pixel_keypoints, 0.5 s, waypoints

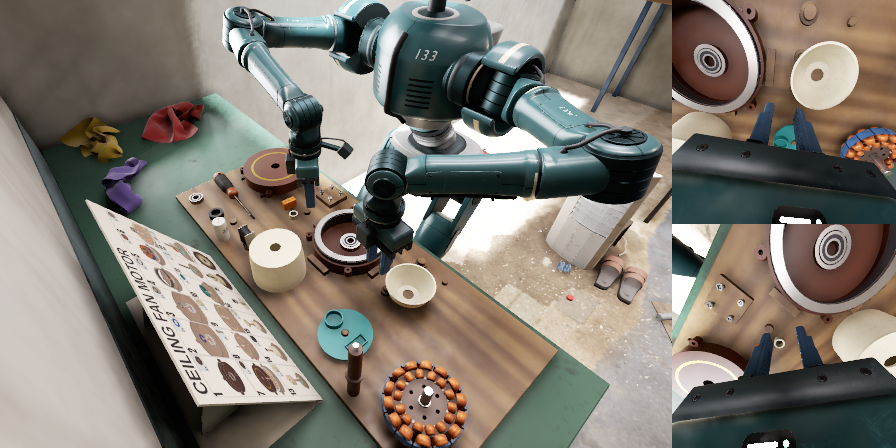R -60 -64 868, 2 72 70, 8 69 -72, 34. L 81 72 716, 1 71 71, 56 58 -59, 28. Base. Camera 1485, -1 -71 -71

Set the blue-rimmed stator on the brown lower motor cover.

R413379525429432525413455521 L578563327580643349556618348 B500500500
